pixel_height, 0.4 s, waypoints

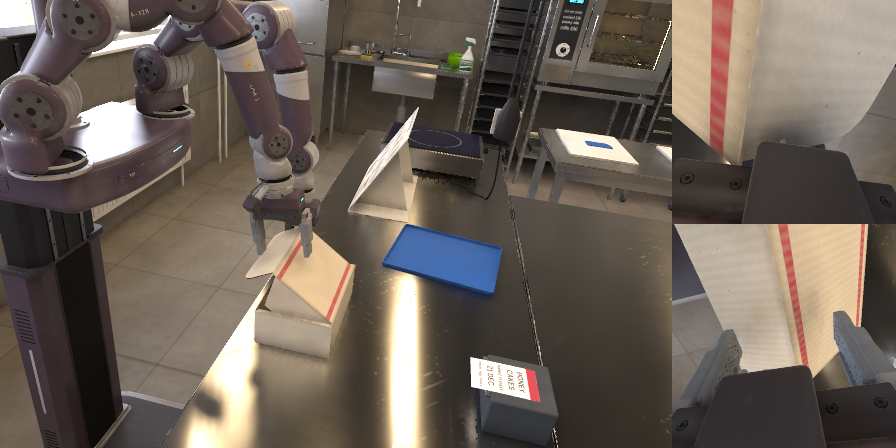R -58 516 882, 16 99 -4, 96 -16 -22, 88. L -42 599 1031, -1 100 -4, -99 -1 17, 19. Base. Camera 691, 4 46 89, 100 -9 0

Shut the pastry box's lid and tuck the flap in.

R292264141501500503495 L294247090501500501501 B500500500
